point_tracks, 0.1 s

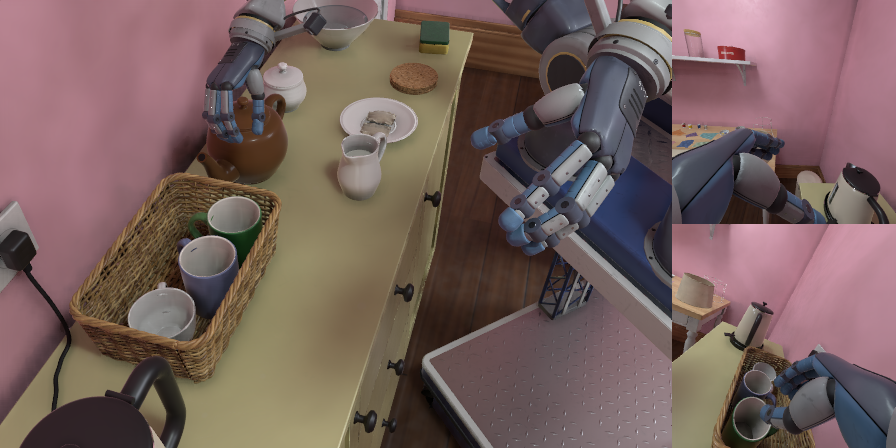R -123 -128 897, 14 93 34, -66 35 -67, 25, tips 13 20 105, 18 58 105, 3 59 105, -10 59 102. L 118 -34 477, -80 48 36, -6 -67 74, 81, tips 13 10 103, 18 -89 104, 3 -89 105, -11 -90 102. Camera 762, 0 -71 -70
0: (227.0, 39.3, 0.855)
1: (256.9, 125.2, 0.912)
2: (232.0, 133.6, 0.882)
3: (0.013, 0.020, 0.105)
4: (0.018, 0.058, 0.105)
5: (0.003, 0.059, 0.105)
6: (-0.010, 0.059, 0.102)
10: (659.9, 85.1, 0.433)
11: (482.4, 137.1, 0.514)
12: (516.2, 222.6, 0.440)
13: (0.013, 0.010, 0.103)
14: (0.018, -0.089, 0.104)
15: (0.003, -0.089, 0.105)
16: (-0.011, -0.090, 0.102)

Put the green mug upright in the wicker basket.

done
